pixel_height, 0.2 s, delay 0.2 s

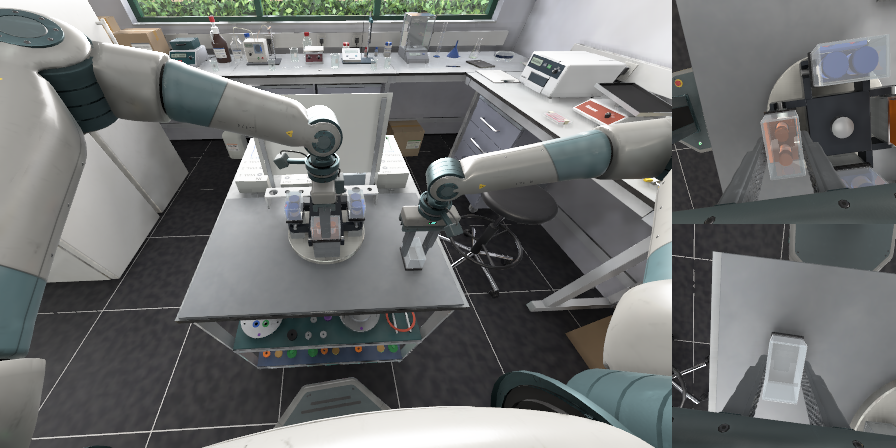R 228 545 378, 1 100 0, -100 1 -2, 45. L -28 451 395, 0 100 0, -5 0 100, 45. Base. Camera 600, 0 75 66, 100 0 0

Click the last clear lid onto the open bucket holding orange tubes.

R413250055500500500490 L325225149500500500515 B500500500
